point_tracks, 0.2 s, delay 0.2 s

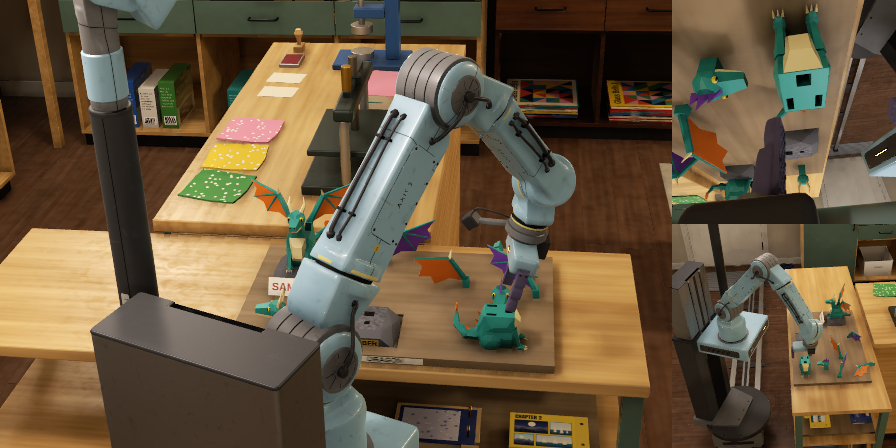R 293 94 1807, -21 85 48, -8 48 -88, 72. Base. Camera 1073, -4 -88 -47
0: (529.2, 217.9, 1.749)
1: (506.3, 264.4, 1.847)
2: (509.7, 292.7, 1.766)
base: (0.000, 0.000, 0.000)

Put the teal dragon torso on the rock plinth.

0: (527.3, 220.3, 1.764)
1: (506.3, 266.6, 1.862)
2: (505.4, 293.8, 1.782)
